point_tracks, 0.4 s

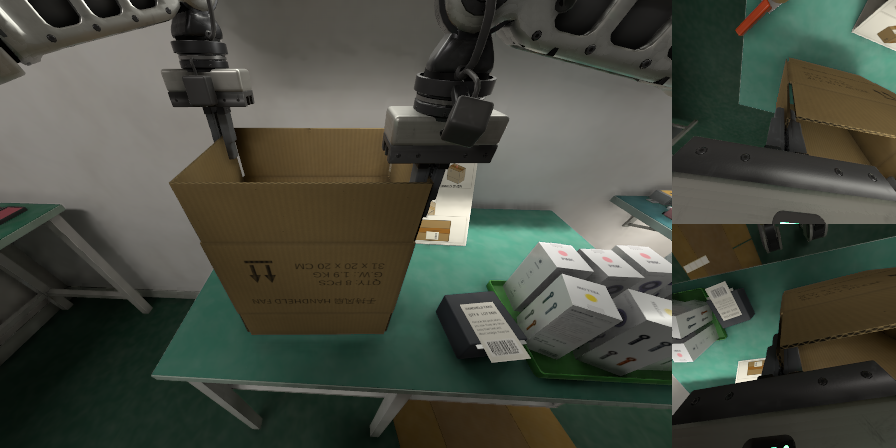R 112 -24 308, 0 76 64, -100 1 0, 3. L -192 -130 400, 0 83 56, 100 0 0, 2. Base. Head 0 40. Camera 528, 0 -77 -64
0: (443.7, 110.3, 0.230)
1: (425.0, 205.4, 0.308)
2: (408.5, 205.5, 0.308)
10: (205.4, 68.6, 0.332)
11: (233.7, 150.3, 0.400)
12: (221.2, 150.4, 0.399)
base: (0.000, 0.000, 0.000)
head: (0.000, 0.700)

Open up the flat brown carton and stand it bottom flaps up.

0: (388.6, 124.3, 0.246)
1: (382.9, 211.1, 0.324)
2: (369.1, 211.3, 0.324)
10: (173.0, 81.4, 0.343)
11: (205.4, 158.7, 0.411)
12: (194.4, 158.8, 0.411)
